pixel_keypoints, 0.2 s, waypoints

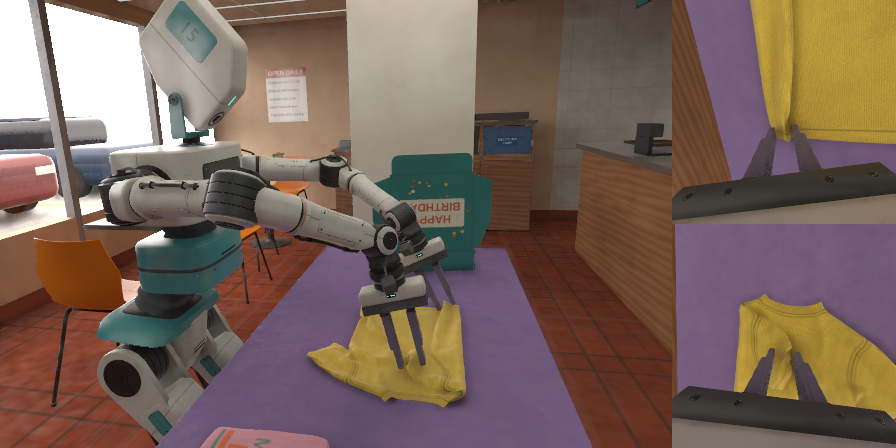R 153 277 943, 27 95 18, -94 23 25, 34. L 289 208 1228, 46 88 12, -86 42 28, 29. Base. Camera 529, -4 -97 -23

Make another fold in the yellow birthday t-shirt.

R558612498586689497558696499 L586551498595615500614603498 B500500500
